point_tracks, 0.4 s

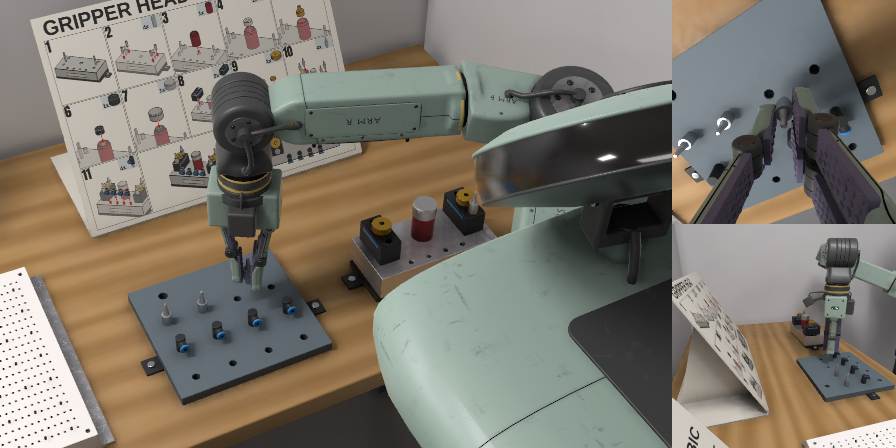R -111 56 1400, -3 73 69, 100 5 -1, 11. Base. Camera 1070, 3 -73 -68
0: (244.2, 196.8, 1.317)
1: (234.0, 267.4, 1.400)
2: (258.8, 268.7, 1.400)
base: (0.000, 0.000, 0.000)

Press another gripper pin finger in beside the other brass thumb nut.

0: (312.1, 159.2, 1.303)
1: (302.2, 233.3, 1.385)
2: (318.6, 234.2, 1.385)
